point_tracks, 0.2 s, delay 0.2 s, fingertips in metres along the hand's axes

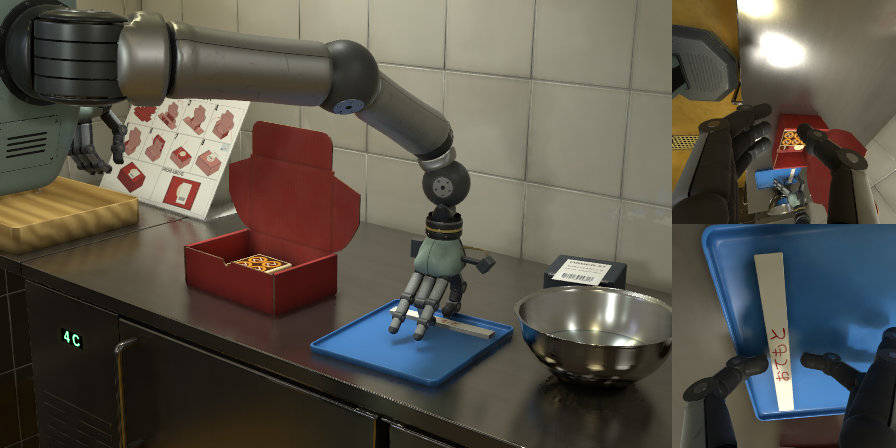R 171 160 1678, -2 97 26, -59 19 -78, 33, tips 0 -26 129, 23 103 129, 0 25 130, -23 103 129. L -421 -116 1866, 28 91 31, 57 -41 71, 29, tips 0 24 145, 23 -22 147, 0 -23 146, -23 -23 146. Base. Camera 632, 0 -96 -28
0: (441.8, 250.1, 1.647)
1: (446.2, 315.6, 1.698)
2: (429.9, 324.1, 1.657)
3 thumb: (0.000, -0.026, 0.129)
4 index: (0.023, 0.103, 0.129)
5 middle: (0.000, 0.025, 0.130)
6 ring: (-0.023, 0.103, 0.129)
10: (83.3, 97.9, 1.830)
11: (116.1, 154.8, 1.884)
12: (96.6, 164.7, 1.849)
13 thumb: (0.000, 0.024, 0.145)
14 index: (0.023, -0.022, 0.147)
15 middle: (0.000, -0.023, 0.146)
16 ring: (-0.023, -0.023, 0.146)
base: (0.000, 0.000, 0.000)

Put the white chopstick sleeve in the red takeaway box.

0: (440.5, 255.0, 1.647)
1: (444.2, 320.7, 1.696)
2: (429.6, 328.4, 1.660)
3 thumb: (0.000, -0.023, 0.128)
4 index: (0.023, 0.100, 0.132)
5 middle: (0.000, 0.020, 0.129)
6 ring: (-0.023, 0.100, 0.132)
10: (83.0, 97.8, 1.830)
11: (115.9, 154.7, 1.884)
12: (96.3, 164.7, 1.849)
14 index: (0.023, -0.022, 0.146)
16 ring: (-0.023, -0.022, 0.146)
